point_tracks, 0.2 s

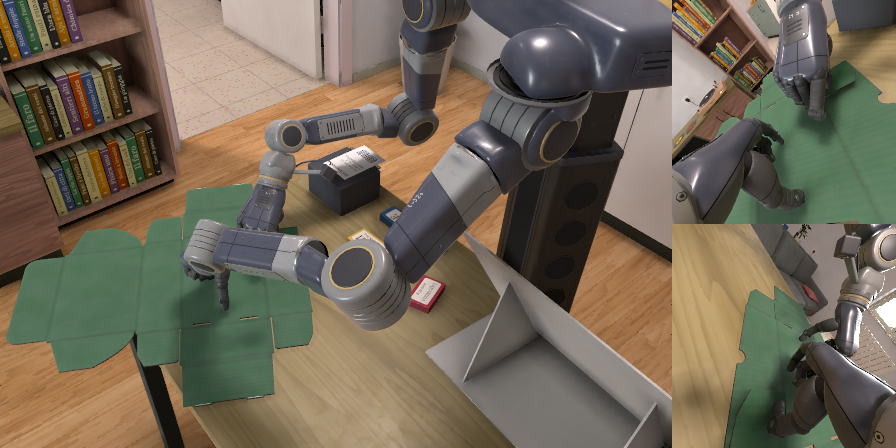R -140 60 1302, -11 80 59, -28 54 -79, 29, tips 17 16 107, 16 76 107, 6 44 74, -10 40 66, -22 39 60. L -221 117 1228, 0 75 66, 37 61 -70, 50, tips 15 -1 124, 15 -89 125, 6 -44 72, -10 -40 64, -21 -40 57. Base. Camera 903, -1 -76 -65
0: (268.1, 204.1, 1.231)
1: (269.4, 246.1, 1.321)
2: (260.3, 260.6, 1.282)
3: (0.017, 0.016, 0.107)
4: (0.016, 0.076, 0.107)
5: (0.006, 0.044, 0.074)
6: (-0.010, 0.040, 0.066)
7: (-0.022, 0.039, 0.060)
10: (209.3, 238.2, 1.149)
11: (222.2, 298.3, 1.203)
12: (213.0, 273.0, 1.252)
13: (0.015, -0.001, 0.124)
14: (0.015, -0.089, 0.125)
15: (0.006, -0.044, 0.072)
16: (-0.010, -0.040, 0.064)
17: (-0.021, -0.040, 0.057)
base: (0.000, 0.000, 0.000)

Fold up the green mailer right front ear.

0: (258.4, 194.7, 1.225)
1: (260.4, 237.9, 1.315)
2: (251.1, 251.8, 1.277)
3: (0.016, 0.016, 0.106)
4: (0.016, 0.077, 0.107)
6: (-0.010, 0.040, 0.067)
7: (-0.021, 0.039, 0.060)
10: (211.4, 246.5, 1.157)
11: (224.1, 305.1, 1.213)
12: (215.4, 280.8, 1.260)
13: (0.015, -0.004, 0.124)
14: (0.015, -0.090, 0.125)
15: (0.006, -0.044, 0.073)
16: (-0.010, -0.041, 0.064)
17: (-0.021, -0.040, 0.058)
